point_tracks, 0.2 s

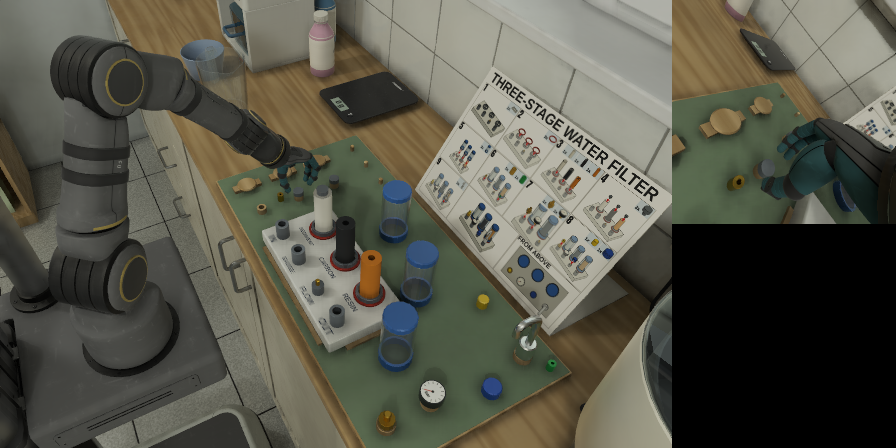R -80 -85 1138, 1 69 72, 79 -45 42, 36, tips 13 15 105, 18 64 105, 3 63 105. Base. Camera 822, -1 -69 -72
0: (292.8, 135.8, 1.051)
1: (285.5, 187.8, 1.126)
2: (307.4, 176.7, 1.149)
3: (0.013, 0.015, 0.105)
4: (0.018, 0.064, 0.105)
5: (0.003, 0.063, 0.105)
base: (0.000, 0.000, 0.000)

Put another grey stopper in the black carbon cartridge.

0: (293.0, 142.4, 1.063)
1: (285.8, 193.4, 1.138)
2: (307.4, 182.3, 1.162)
3: (0.012, 0.015, 0.105)
4: (0.018, 0.063, 0.105)
